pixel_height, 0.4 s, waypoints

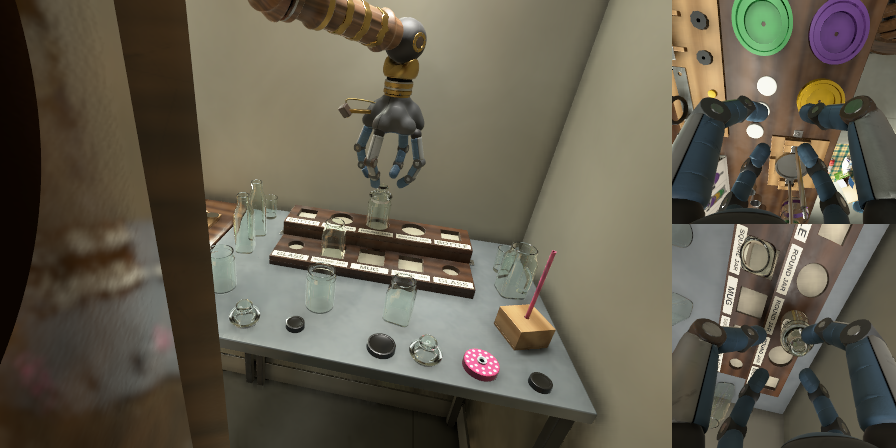R 137 293 812, 0 100 0, 58 0 81, 65, tips 0 -42 179, 42 0 178, 0 43 179, -42 0 179. L -497 326 710, 0 100 0, 65 0 -76, 59, tips 0 39 179, 40 0 179, 0 -39 179, -39 0 179. Base. Camera 493, 3 47 88, 100 -7 0

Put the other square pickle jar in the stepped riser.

R396222159499500500501t500500500i499500500m500501500r500500500 L084186167t500500500i500500500m500500500r500500500 B500500500
